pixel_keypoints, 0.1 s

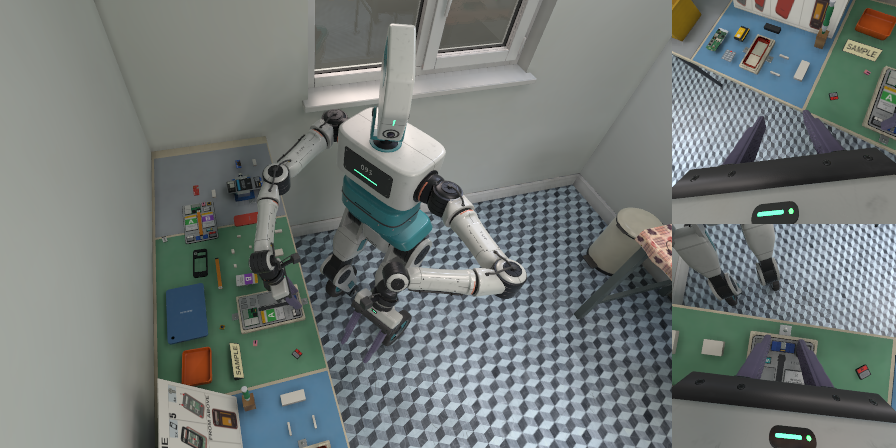R -136 248 1425, 30 54 79, 27 75 -61, 49. L 57 349 1193, -37 83 42, -75 -53 39, 70. Base. Camera 2122, 5 -63 -77

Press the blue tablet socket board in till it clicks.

R446584497459602489460613506 L536637500 B500500500
